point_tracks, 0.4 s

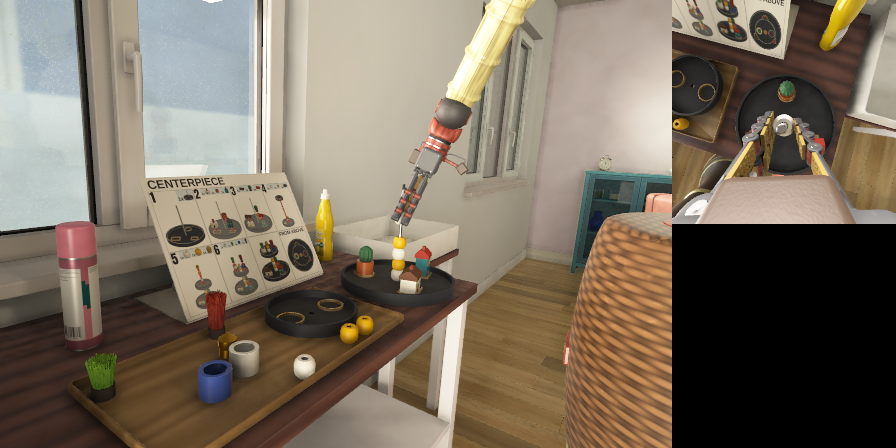R 175 -25 1058, -39 88 27, 31 -16 94, 31. Base. Camera 361, 4 -98 -19
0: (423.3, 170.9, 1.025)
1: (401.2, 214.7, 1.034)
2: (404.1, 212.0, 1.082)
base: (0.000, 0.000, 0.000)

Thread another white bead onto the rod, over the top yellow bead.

0: (424.7, 185.2, 1.031)
1: (400.7, 227.4, 1.042)
2: (403.5, 224.4, 1.088)
